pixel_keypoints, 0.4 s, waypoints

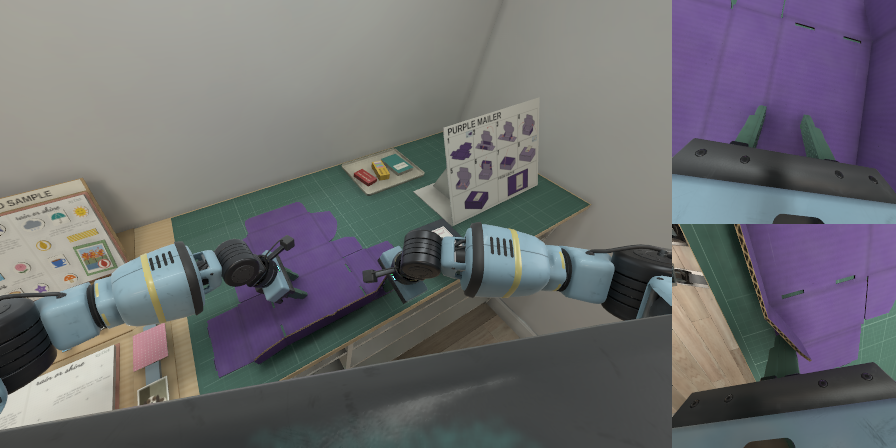R 132 158 669, -12 49 86, -45 -80 39, 0. L -99 158 683, 46 40 80, 46 66 -60, 49. Base. Camera 630, 0 -67 -74

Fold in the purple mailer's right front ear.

R538561513530594507524580512 L431576507467611501456577508 B500500500
